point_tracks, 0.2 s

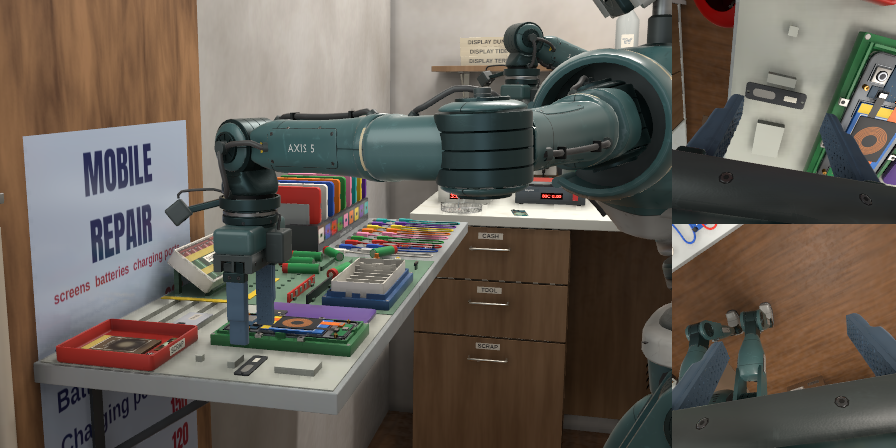R 362 -154 1633, -1 98 17, 52 -15 84, 110. L -97 117 966, 1 99 17, 27 -17 95, 72. Base. Camera 1230, -1 -99 -17
0: (520.2, 84.0, 1.612)
1: (506.3, 147.7, 1.578)
2: (527.9, 143.3, 1.688)
10: (249.6, 221.6, 0.945)
11: (265.9, 312.0, 1.009)
12: (236.8, 334.1, 0.922)
base: (0.000, 0.000, 0.000)

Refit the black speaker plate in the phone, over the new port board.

0: (520.1, 84.2, 1.612)
1: (506.3, 147.8, 1.578)
2: (527.8, 143.4, 1.688)
10: (246.7, 228.5, 0.941)
11: (263.1, 319.0, 1.004)
12: (233.7, 341.6, 0.917)
